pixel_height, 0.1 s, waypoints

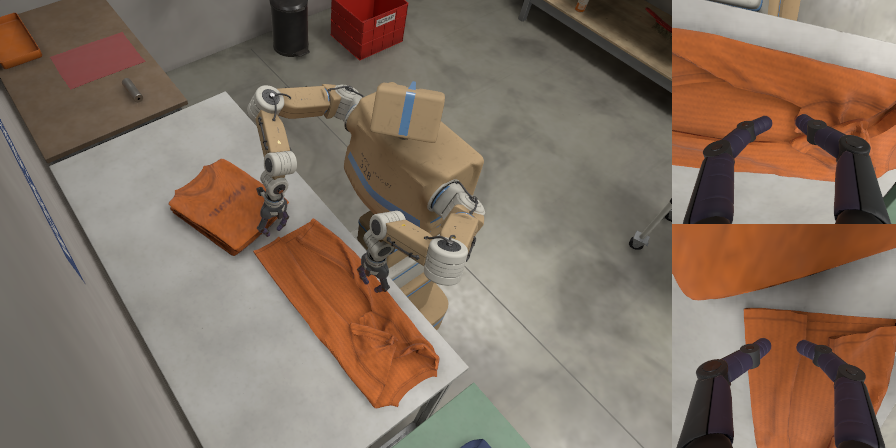R -166 1458 1006, -7 100 -5, 80 9 59, 27, tips 0 -22 146, 0 21 147. L 150 1442 797, 0 100 -1, 75 -1 -66, 24, tips 0 21 146, 0 -20 147. Base. Camera 1558, 2 82 58, 100 -3 0

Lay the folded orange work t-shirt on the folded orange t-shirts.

R273231100500500500501t500500500i500500500 L371284116500500500500t500500500i500500500 B499493500
